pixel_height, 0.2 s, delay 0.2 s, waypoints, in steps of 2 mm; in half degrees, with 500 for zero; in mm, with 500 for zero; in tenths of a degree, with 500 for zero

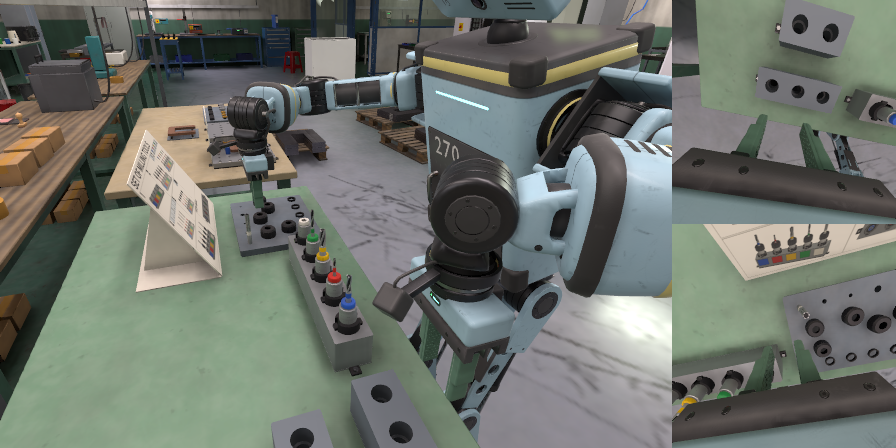R -189 408 865, 1 100 0, -31 0 95, 29. L 122 355 309, 0 100 0, -31 0 95, 46. Base. Camera 1413, 0 48 88, 100 -1 0

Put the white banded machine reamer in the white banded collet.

R248202491500501501500 L441367529500499500500 B500500500
